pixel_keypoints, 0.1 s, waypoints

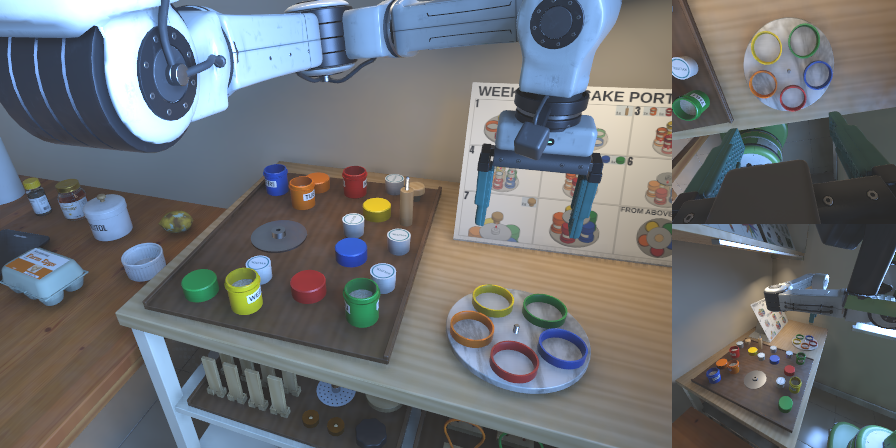R 228 -7 562, 5 84 54, 94 14 -31, 94. Base. Camera 531, -5 -84 -54

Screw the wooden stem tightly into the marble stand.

R692337533644471518708483542 B500500500
